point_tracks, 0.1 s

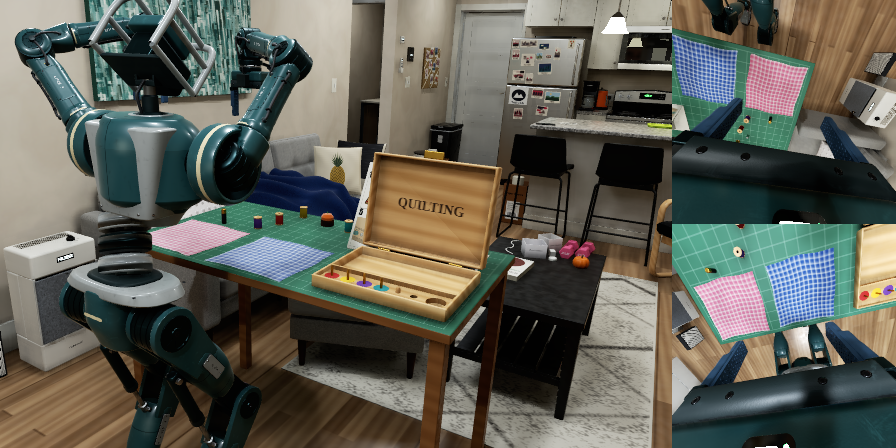R -252 -329 1601, -3 96 29, 86 18 -49, 110. L -558 -381 1622, -3 96 29, -85 -18 49, 110. Base. Camera 594, 3 -96 -29
0: (249.5, 70.3, 1.566)
1: (233.4, 110.6, 1.633)
2: (267.5, 114.0, 1.570)
10: (146.6, 54.6, 1.587)
11: (134.8, 95.0, 1.654)
12: (164.5, 97.8, 1.590)
base: (0.000, 0.000, 0.000)

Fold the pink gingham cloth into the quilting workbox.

0: (249.6, 70.3, 1.566)
1: (233.4, 110.5, 1.633)
2: (267.6, 114.0, 1.570)
10: (146.4, 54.6, 1.587)
11: (134.5, 95.0, 1.654)
12: (164.4, 97.8, 1.591)
base: (0.000, 0.000, -0.001)
